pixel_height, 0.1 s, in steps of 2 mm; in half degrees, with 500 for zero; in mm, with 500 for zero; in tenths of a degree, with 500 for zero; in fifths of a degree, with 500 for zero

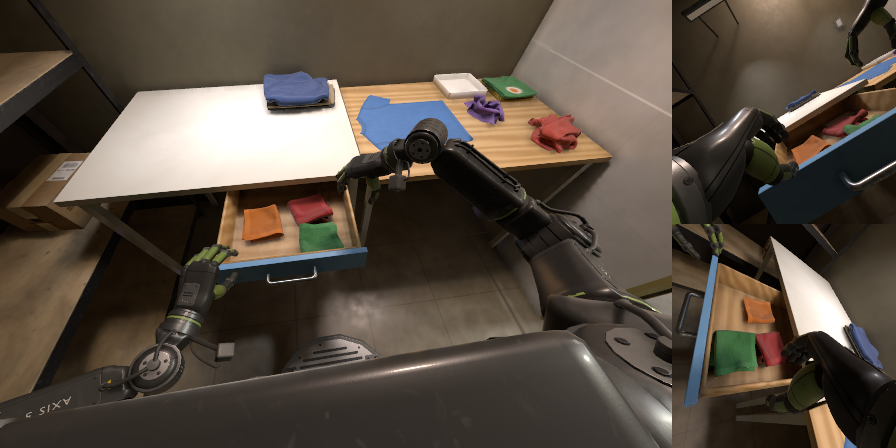R 55 441 403, -5 100 4, -91 -7 41, 66, tips 15 7 125, 21 87 126, 4 87 126, -13 88 122, -26 87 110. L -246 493 225, 13 70 70, 1 71 -71, 39, tips 15 -20 124, 21 -74 125, 4 -75 125, -13 -75 122, -28 -77 109. Base. Head -8 55. Camera 1314, 0 82 57, 100 0 0

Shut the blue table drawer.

R363191439503512504504t500498500i500502500m500502500r500502500l499504499 L235275403505496497499t499499500i500500500m500501500r500502500l500502500 B500500500
